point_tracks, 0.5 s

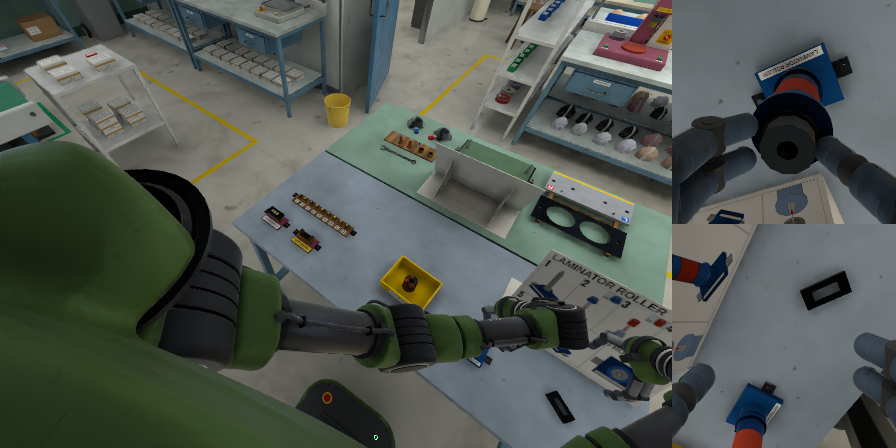R 649 349 666, 0 58 81, -7 81 -58, 86, tips 0 -52 146, 12 51 147, -12 51 147. L 440 303 763, 5 67 74, -36 -68 64, 35, tips 0 28 145, 12 -24 146, -12 -24 146. Base. Camera 1826, 0 -59 -81
0: (649.6, 358.1, 0.568)
1: (593.1, 344.0, 0.697)
2: (615.2, 393.1, 0.635)
3: (0.000, -0.052, 0.146)
4: (0.012, 0.051, 0.147)
5: (-0.012, 0.051, 0.147)
10: (512.7, 314.2, 0.674)
11: (486.9, 323.3, 0.781)
12: (501.4, 342.0, 0.746)
13: (0.000, 0.028, 0.145)
14: (0.012, -0.024, 0.146)
15: (-0.012, -0.024, 0.146)
base: (0.000, 0.000, 0.000)

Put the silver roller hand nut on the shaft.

0: (649.7, 358.1, 0.568)
1: (593.1, 343.9, 0.697)
2: (615.3, 393.2, 0.635)
3: (0.000, -0.051, 0.146)
5: (-0.012, 0.052, 0.147)
10: (509.8, 319.8, 0.666)
11: (483.6, 333.3, 0.765)
12: (503.8, 330.7, 0.761)
13: (0.000, 0.027, 0.144)
